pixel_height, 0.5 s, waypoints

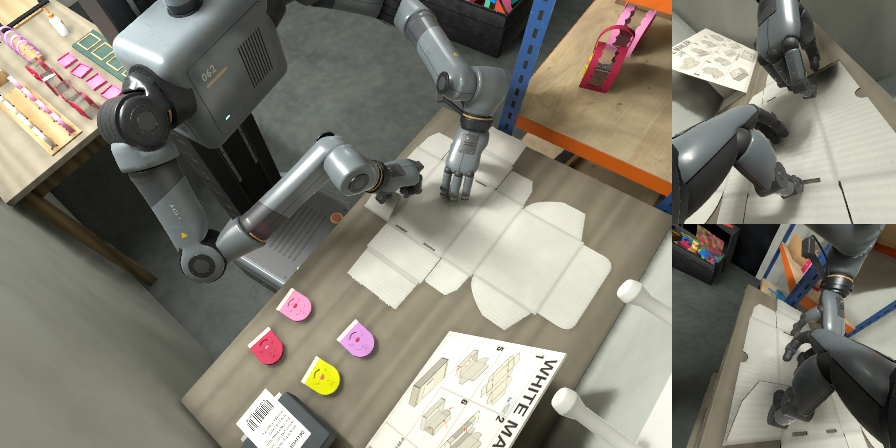R 27 834 525, 6 100 3, 90 -6 43, 28, tips 18 16 107, 27 78 109, 6 44 75, -13 40 67. L 152 851 553, 1 100 -1, 37 1 93, 63, tips 16 -6 123, 27 -86 124, 6 -85 124, -16 -80 121. Base. Camera 869, -13 87 47, 99 15 0

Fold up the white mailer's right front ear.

R402194008499500499502t500498500i500500500m500500499r500500500 L453181007501500501498t501499500i500500500m500501500r500500500 B500500500
